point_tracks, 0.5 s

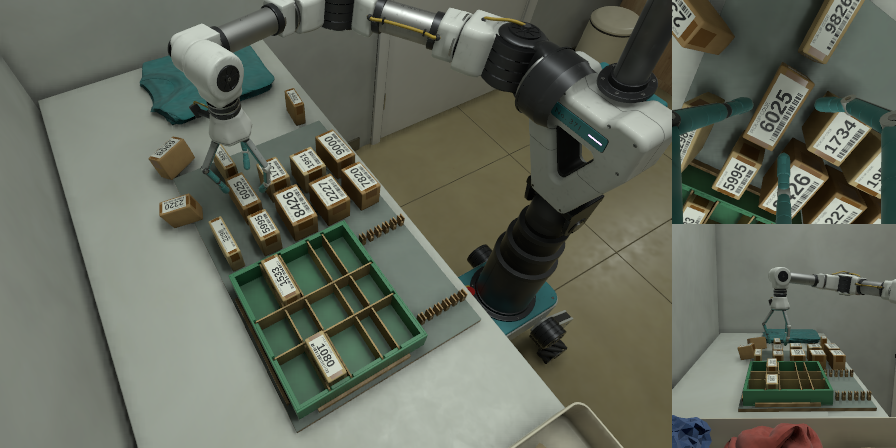R -204 -97 1017, 1 57 82, 85 -43 29, 76, tips 0 -44 199, 38 22 200, -38 22 199. Base. Camera 875, -1 -57 -82
0: (233.3, 140.9, 0.919)
1: (223.9, 188.5, 1.003)
2: (262.9, 171.2, 1.031)
3: (0.000, -0.044, 0.199)
4: (0.038, 0.022, 0.200)
5: (-0.038, 0.022, 0.199)
base: (0.000, 0.000, 0.000)

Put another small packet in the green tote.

0: (235.2, 149.5, 0.939)
1: (226.0, 195.6, 1.023)
2: (264.1, 178.1, 1.051)
